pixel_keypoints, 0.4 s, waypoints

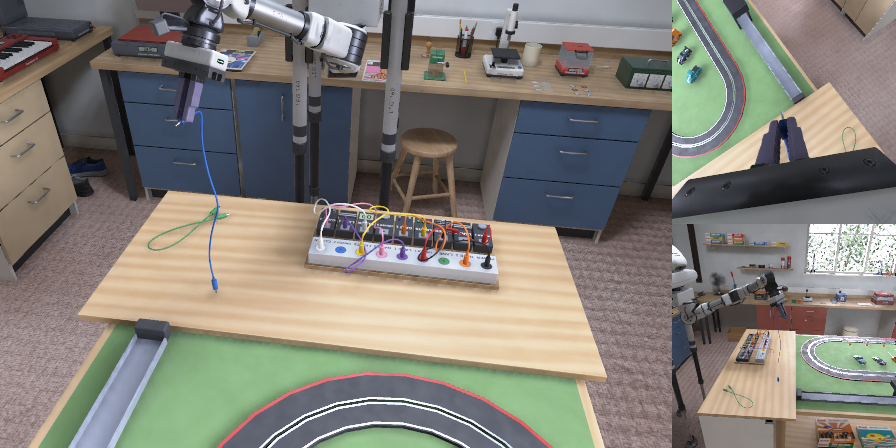R -281 -204 979, -26 95 16, -87 -30 39, 11. Base. Camera 890, 2 -81 -58

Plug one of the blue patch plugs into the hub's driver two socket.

R420292560423384587413382579 B500500500
